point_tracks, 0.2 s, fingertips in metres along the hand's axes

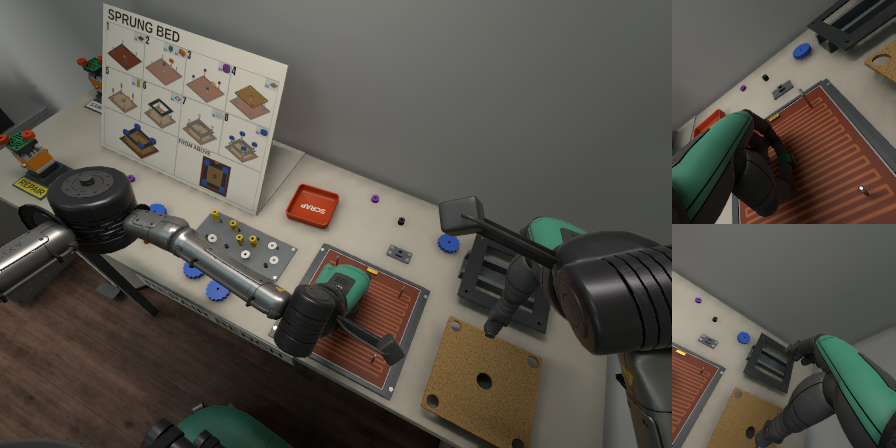R 196 68 402, -4 56 83, 52 -70 50, 96, tips 15 -12 123, 21 106 124, 4 106 125, -13 107 122, -28 104 102. L 28 147 613, 3 57 82, -44 75 -50, 3, tips 17 -34 106, 18 -58 108, 6 -45 63, -10 -42 56, -22 -42 51. Base. Camera 603, 4 -56 -83
0: (570.3, 224.2, 0.303)
1: (492.4, 325.7, 0.373)
2: (521.1, 245.8, 0.431)
3 thumb: (0.015, -0.012, 0.123)
4 index: (0.021, 0.106, 0.124)
5 middle: (0.004, 0.106, 0.125)
6 ring: (-0.013, 0.107, 0.122)
7 little: (-0.028, 0.104, 0.102)
10: (352.1, 277.4, 0.514)
11: (348.6, 313.5, 0.608)
12: (354.0, 302.1, 0.619)
13 thumb: (0.017, -0.034, 0.106)
14 index: (0.018, -0.058, 0.108)
15 middle: (0.006, -0.045, 0.063)
16 ring: (-0.010, -0.042, 0.056)
17 little: (-0.022, -0.042, 0.051)
base: (0.000, 0.000, 0.000)

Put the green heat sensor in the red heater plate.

0: (570.4, 224.2, 0.303)
1: (492.5, 325.7, 0.374)
2: (521.2, 245.8, 0.431)
10: (353.8, 277.6, 0.509)
11: (349.2, 312.4, 0.604)
12: (353.9, 302.2, 0.614)
13 thumb: (0.018, -0.039, 0.104)
14 index: (0.020, -0.052, 0.105)
16 ring: (-0.010, -0.042, 0.057)
17 little: (-0.021, -0.041, 0.052)
